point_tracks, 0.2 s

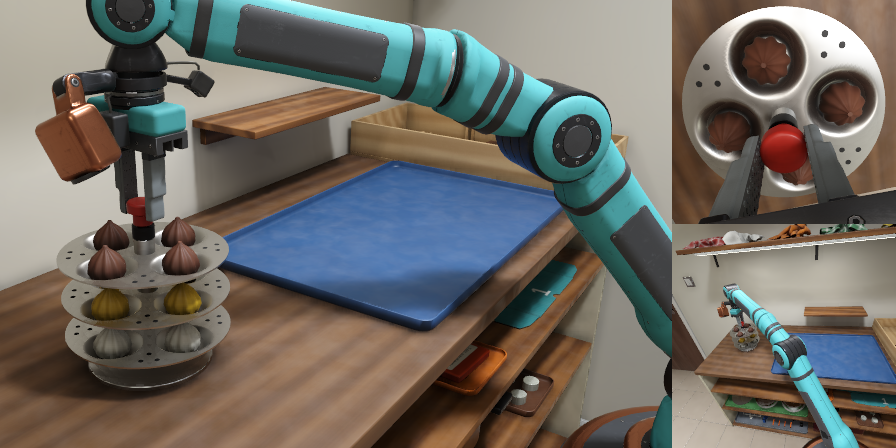R -223 -21 860, -3 94 35, 83 22 -52, 32. Camera 492, 3 -93 -35
0: (134.1, 100.9, 0.818)
1: (125.4, 199.8, 0.873)
2: (156.8, 209.3, 0.846)

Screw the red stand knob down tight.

0: (133.6, 100.5, 0.818)
1: (136.3, 198.0, 0.879)
2: (144.6, 210.5, 0.840)
